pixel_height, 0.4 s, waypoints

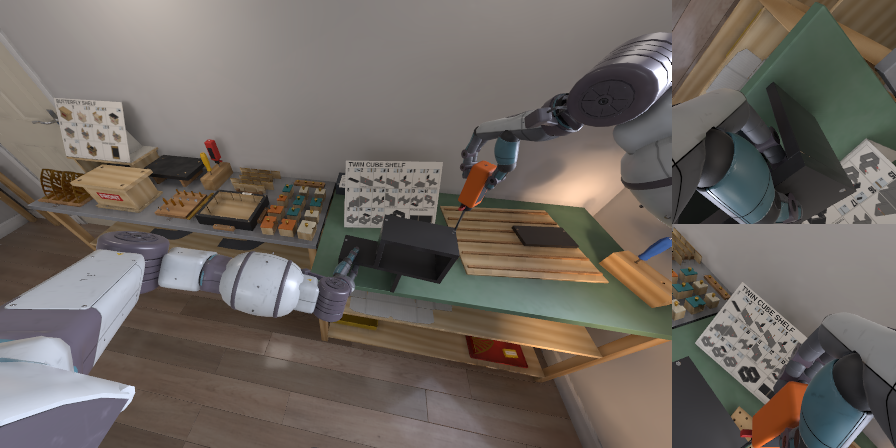R 331 292 454, 0 100 4, -18 -4 98, 34, tips 5 28 150, 30 78 154, 7 87 154. L 64 638 476, 43 -1 90, -1 -100 -1, 12, tips 19 -29 155, 30 -61 151, 6 -63 153. Base. Camera 756, 0 70 71, 100 0 0

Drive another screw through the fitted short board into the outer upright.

R473180449499501501485t518541488i499477491m500483495 L353258109499500501488t504471493i500500500m500500500 B500500500
